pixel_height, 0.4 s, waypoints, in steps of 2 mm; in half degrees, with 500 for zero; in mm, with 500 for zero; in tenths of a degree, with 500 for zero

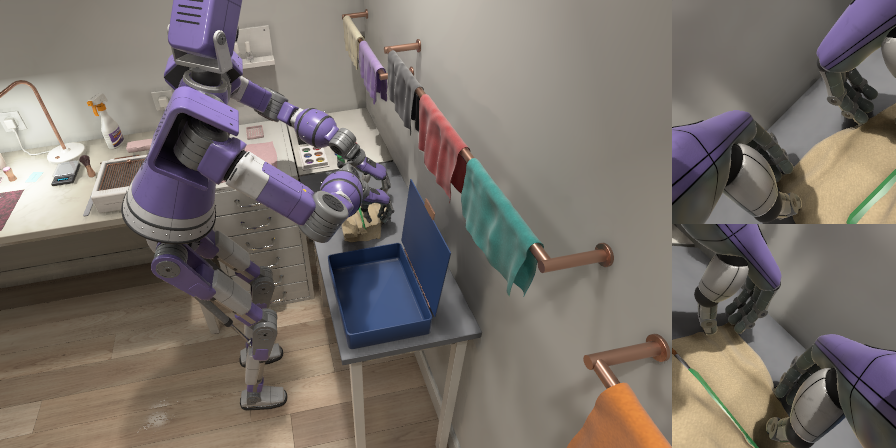R 64 999 1180, -1 100 0, 91 1 42, 24, tips 15 28 124, 21 66 125, 4 66 126, -13 67 122. L 71 1001 1305, -2 100 -1, -100 -1 10, 23, tips 15 -28 125, 21 -66 125, 4 -66 125, -13 -67 122. Base. Camera 1757, -4 65 76, 100 6 0

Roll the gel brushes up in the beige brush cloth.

R374221367500500499501t500500500i500500500m500499500 L374198367500500499501t500500500i500500500r500500500 B500500500
